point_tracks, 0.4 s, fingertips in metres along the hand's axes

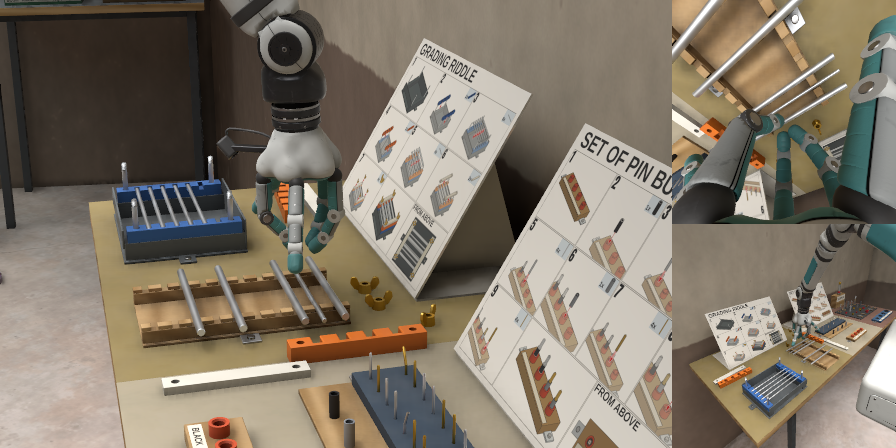R -40 21 1414, 5 94 34, 97 -13 22, 11, tips 0 -13 146, 112 -36 130, 8 11 147, -8 11 147, -112 -36 130. Base. Camera 578, -1 -94 -33
0: (297.4, 148.2, 1.374)
1: (291.7, 241.3, 1.411)
2: (315.3, 238.0, 1.418)
3 thumb: (0.000, -0.013, 0.146)
4 index: (0.112, -0.036, 0.130)
5 middle: (0.008, 0.011, 0.147)
6 ring: (-0.008, 0.011, 0.147)
7 little: (-0.112, -0.036, 0.130)
base: (0.000, 0.000, 0.000)

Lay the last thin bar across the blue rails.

0: (297.7, 159.6, 1.379)
1: (295.5, 251.6, 1.417)
2: (312.1, 249.2, 1.421)
3 thumb: (0.000, -0.007, 0.143)
4 index: (0.112, -0.036, 0.131)
5 middle: (0.004, 0.006, 0.143)
6 ring: (-0.004, 0.006, 0.143)
7 little: (-0.110, -0.036, 0.131)
